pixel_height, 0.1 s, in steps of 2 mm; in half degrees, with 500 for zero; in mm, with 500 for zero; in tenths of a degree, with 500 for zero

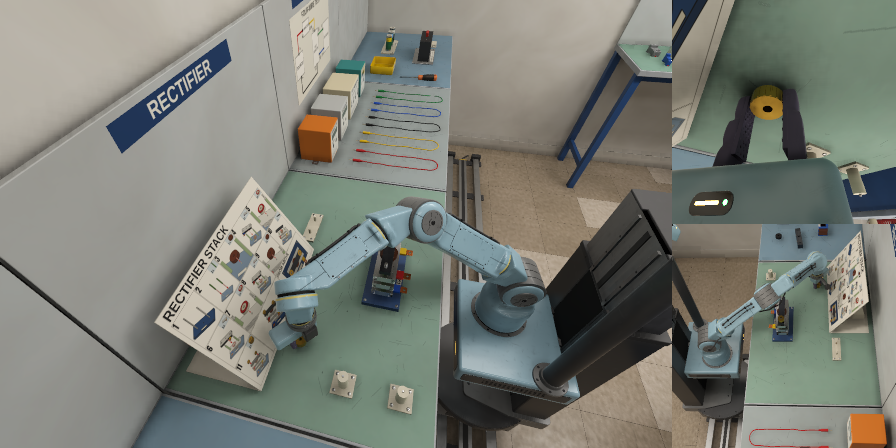R -97 785 366, 0 100 0, 82 0 58, 29. Base. Camera 1684, -2 73 69, 100 3 0

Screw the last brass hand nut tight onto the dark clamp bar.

R304334452500500500471 B500500500
